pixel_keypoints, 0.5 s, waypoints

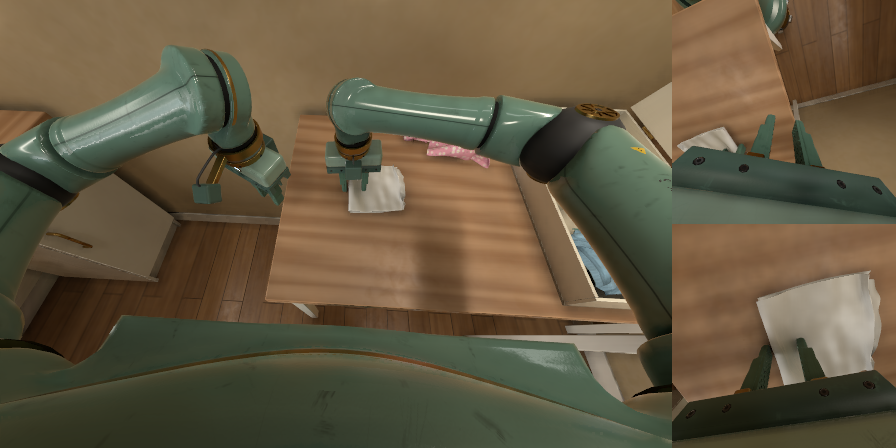R 44 -94 544, 8 45 89, 100 -1 -9, 36. L -126 -58 433, 6 40 92, -83 -49 26, 26. Base. Head 3 64. Camera 460, 0 -45 -90

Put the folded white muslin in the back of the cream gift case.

R514389508511444506526442504 L408389500 B500500500
